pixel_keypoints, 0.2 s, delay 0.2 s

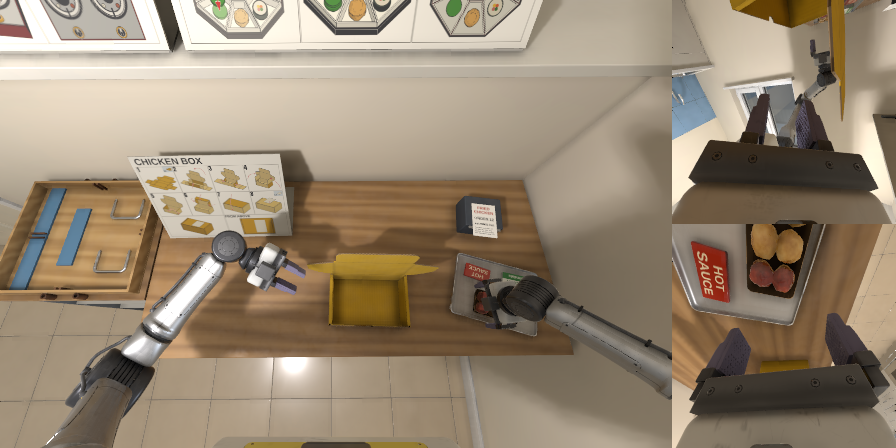R 420 222 736, 0 36 93, 10 93 -36, 94. L -98 138 653, 86 48 16, 50 -87 -7, 35. Base. Head 0 69. Camera 886, 0 -36 -93

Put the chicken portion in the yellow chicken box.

R690608515660585512661647513 L414549504466554492459587477 B500500500
